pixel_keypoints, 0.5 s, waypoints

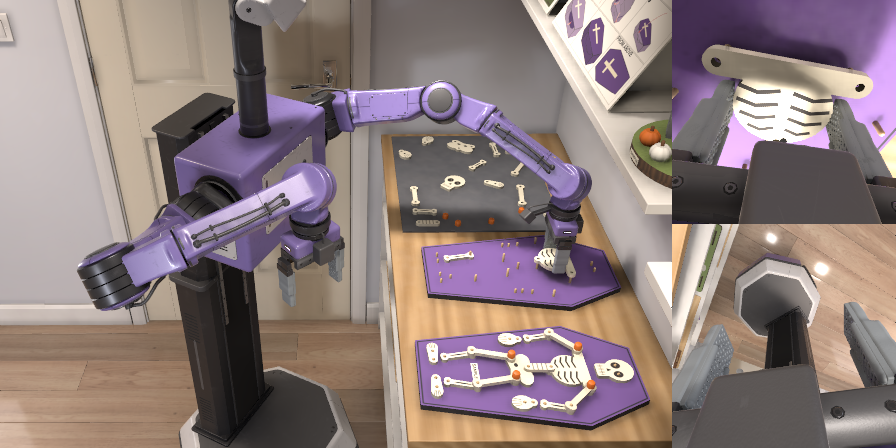R -42 109 1312, 1 81 59, -78 38 -50, 94. L 519 77 1745, 2 81 59, 0 59 -81, 78. Base. Camera 1146, -1 -81 -59

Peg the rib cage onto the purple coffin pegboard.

R474509500 L722499508719576510710541505 B500500500
